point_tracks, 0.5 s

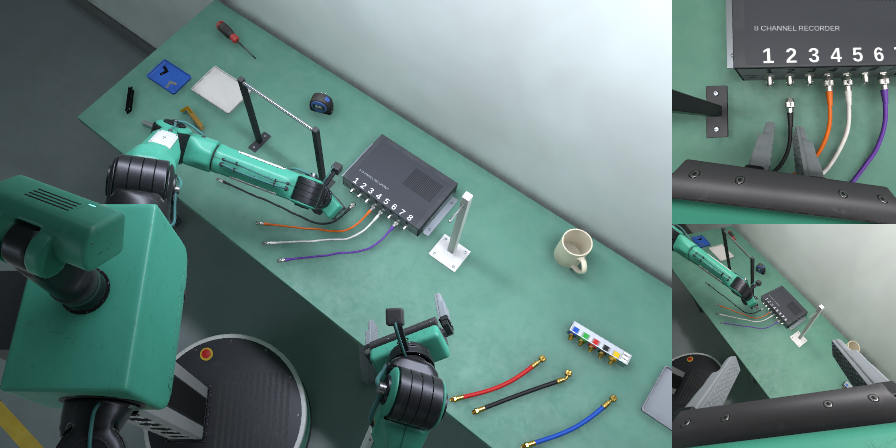R 116 152 1025, 5 -40 91, 89 -40 -23, 110. L 8 -56 1769, 39 13 91, 62 70 -36, 23. Camera 2478, -5 -43 -90
0: (408.9, 357.7, 0.916)
1: (369.7, 328.2, 1.040)
2: (441.3, 299.8, 1.010)
10: (320.4, 196.6, 1.659)
11: (342.3, 208.7, 1.761)
12: (333.1, 198.5, 1.776)

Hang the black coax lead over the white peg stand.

0: (409.3, 357.8, 0.916)
1: (370.1, 328.3, 1.040)
2: (441.7, 300.0, 1.011)
10: (298.8, 196.9, 1.661)
11: (322.0, 216.1, 1.755)
12: (317.4, 202.5, 1.773)
